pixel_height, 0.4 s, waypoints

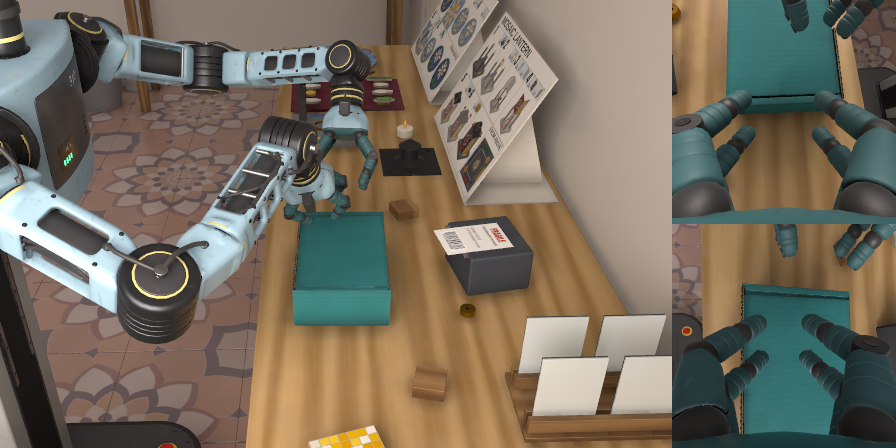R -30 641 1073, 18 81 55, 98 -21 -1, 28, tips 18 -22 131, 19 23 131, -19 22 131, -19 -23 131. L 9 646 1176, -5 76 -65, -100 -1 6, 51, tips 19 33 131, 19 -35 131, -19 -35 131, -19 35 131. Base. Camera 766, 0 53 85, 100 1 0

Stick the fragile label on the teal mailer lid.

R363201144481506465489t500502499i500495499m500496499r500504499 L347167146485510501467t500485500i500516500m500516500r500484500 B500500500
